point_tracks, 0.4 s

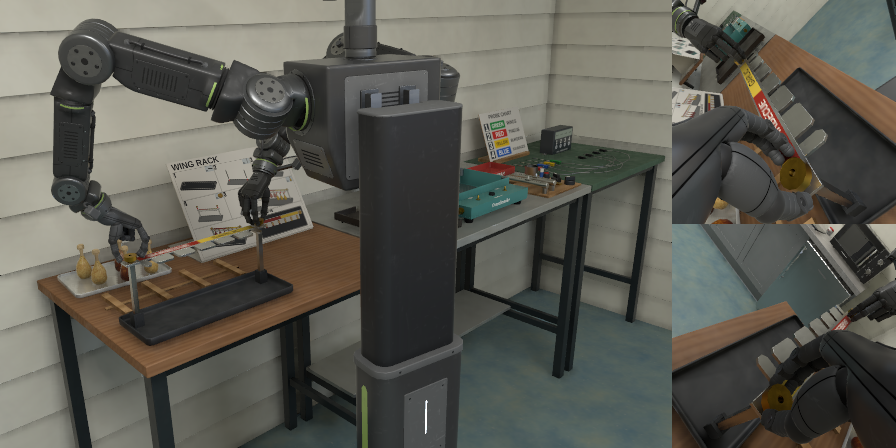R -195 -12 1604, 2 95 32, -49 29 -82, 19, tips 12 23 104, 20 54 105, 5 56 105, -8 34 53, -18 33 48. L -449 67 1387, 2 95 31, -75 22 -62, 35, tips 14 -15 105, 20 -64 105, 6 -64 105, -9 -34 51, -18 -34 46. Base. Camera 1534, -2 -95 -32
0: (255.0, 172.0, 1.566)
1: (262.3, 216.2, 1.620)
2: (253.1, 220.6, 1.588)
3: (0.012, 0.023, 0.104)
4: (0.020, 0.054, 0.105)
5: (0.005, 0.056, 0.105)
6: (-0.008, 0.034, 0.053)
7: (-0.018, 0.033, 0.048)
10: (122.3, 200.7, 1.349)
11: (116.6, 256.9, 1.370)
12: (140.9, 250.6, 1.404)
13: (0.014, -0.015, 0.105)
14: (0.020, -0.064, 0.105)
15: (0.006, -0.064, 0.105)
16: (-0.009, -0.034, 0.051)
17: (-0.018, -0.034, 0.046)
base: (0.000, 0.000, 0.000)

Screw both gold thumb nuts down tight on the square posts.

0: (255.0, 171.9, 1.565)
1: (262.6, 217.7, 1.607)
2: (253.3, 219.0, 1.599)
3: (0.015, 0.048, 0.095)
4: (0.018, 0.042, 0.101)
5: (0.005, 0.043, 0.100)
6: (-0.008, 0.034, 0.051)
7: (-0.017, 0.033, 0.045)
10: (122.1, 200.3, 1.348)
11: (124.3, 258.0, 1.359)
12: (133.4, 248.6, 1.413)
16: (-0.009, -0.034, 0.055)
17: (-0.018, -0.033, 0.048)
